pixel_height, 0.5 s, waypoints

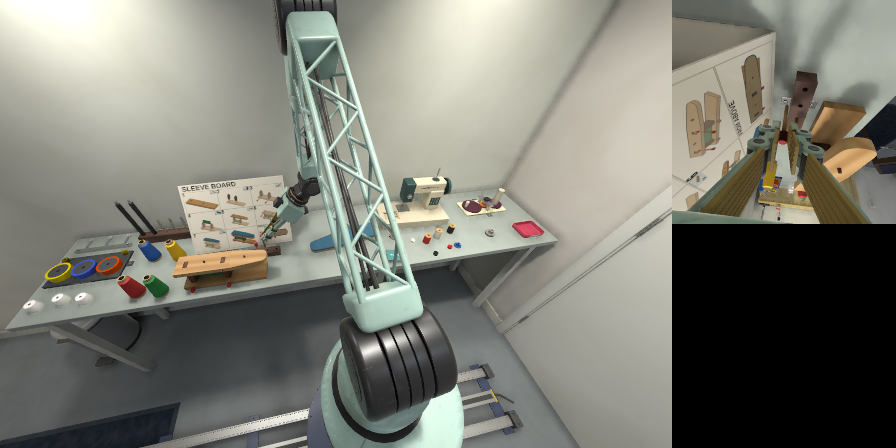R -311 750 687, -63 76 -11, 18 0 -98, 13. Base. Camera 850, 0 70 71, 100 0 0

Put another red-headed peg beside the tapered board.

R262231133510494485487
